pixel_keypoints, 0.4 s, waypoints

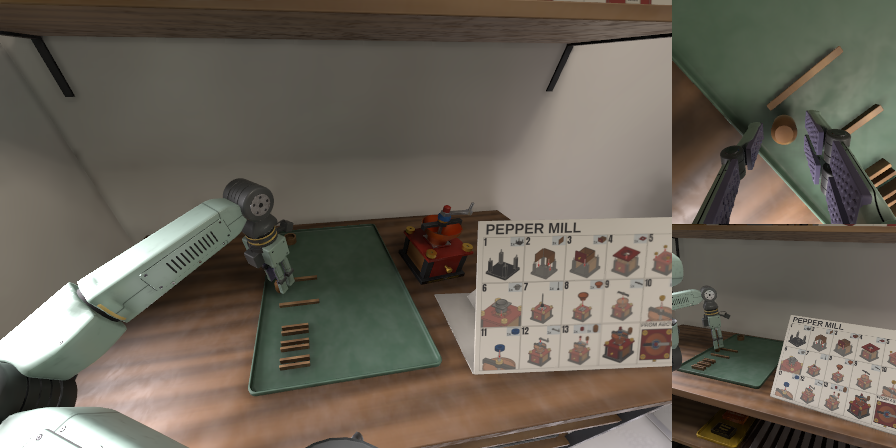R -149 141 580, 6 76 64, 85 30 -43, 42. Base. Camera 495, 0 -82 -57

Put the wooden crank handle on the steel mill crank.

R431541521434580518452594519 B500500500
